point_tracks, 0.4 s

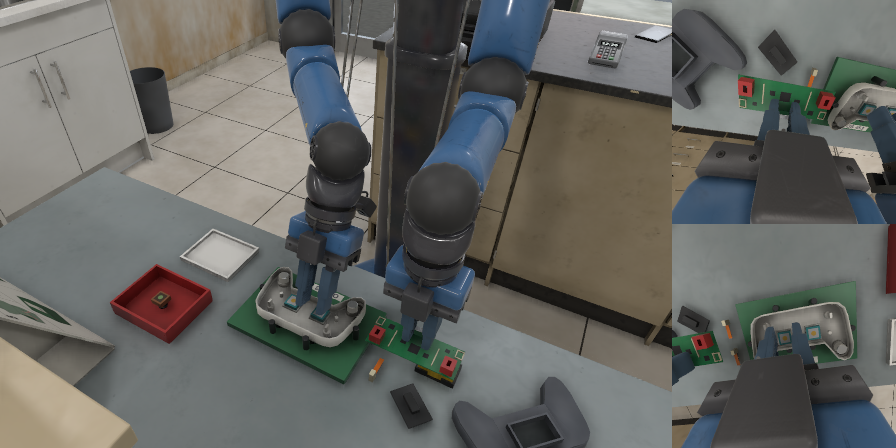R -32 110 707, -17 92 36, -87 -31 38, 24. L 111 145 646, 0 77 64, -87 -32 38, 17. Base. Camera 1472, 0 -77 -64
0: (326.4, 223.3, 0.663)
1: (325.8, 304.3, 0.698)
2: (300.3, 293.1, 0.715)
10: (429.6, 267.8, 0.569)
11: (405.8, 326.1, 0.653)
12: (431.5, 337.1, 0.639)
base: (0.000, 0.000, 0.000)

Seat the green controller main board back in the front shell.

0: (287.4, 189.2, 0.677)
1: (300.2, 275.2, 0.704)
2: (253.9, 255.6, 0.737)
10: (420.5, 264.5, 0.574)
11: (403.7, 325.3, 0.655)
12: (417.5, 331.2, 0.647)
